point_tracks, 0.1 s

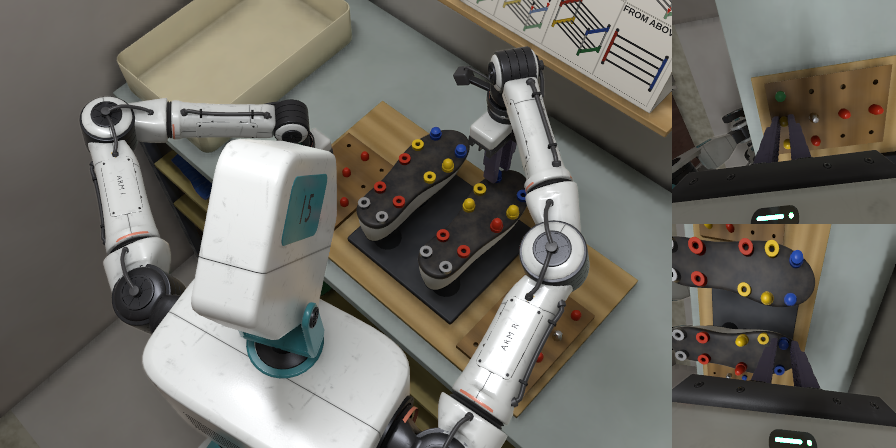R 286 -98 1384, 8 51 86, 71 -63 31, 25. L -56 -42 1559, 8 52 85, 71 -63 32, 15. Base. Camera 1344, -8 -51 -85
0: (503.4, 126.0, 1.281)
1: (488.1, 175.5, 1.377)
2: (504.4, 160.0, 1.391)
10: (299.6, 167.5, 1.456)
11: (313.1, 196.7, 1.564)
12: (300.4, 207.8, 1.553)
base: (0.000, 0.000, 0.000)

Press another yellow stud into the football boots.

0: (503.3, 125.7, 1.281)
1: (487.0, 176.5, 1.376)
2: (505.4, 159.0, 1.392)
10: (299.5, 166.9, 1.455)
11: (310.3, 198.5, 1.560)
12: (303.1, 204.8, 1.554)
